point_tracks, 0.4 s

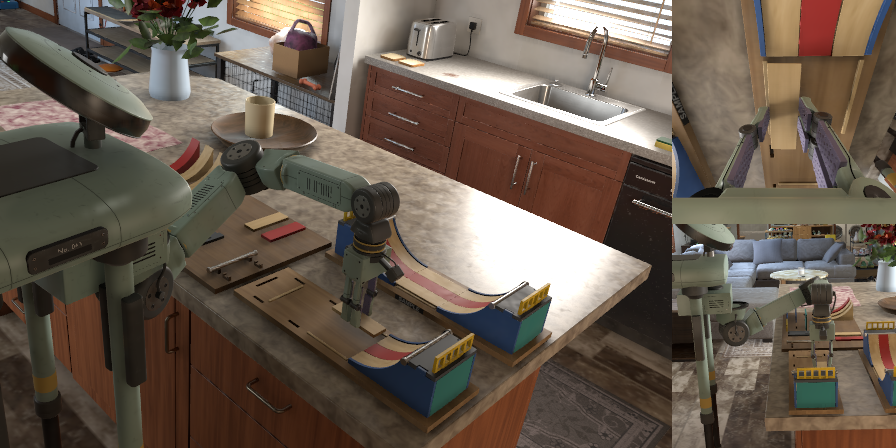R 48 176 1382, -10 88 46, -71 26 -66, 36. Base. Camera 837, 10 -88 -46
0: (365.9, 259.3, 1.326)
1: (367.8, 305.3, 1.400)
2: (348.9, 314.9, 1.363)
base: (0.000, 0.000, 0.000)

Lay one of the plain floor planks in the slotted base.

0: (366.7, 261.5, 1.326)
1: (362.6, 310.4, 1.388)
2: (356.0, 313.9, 1.375)
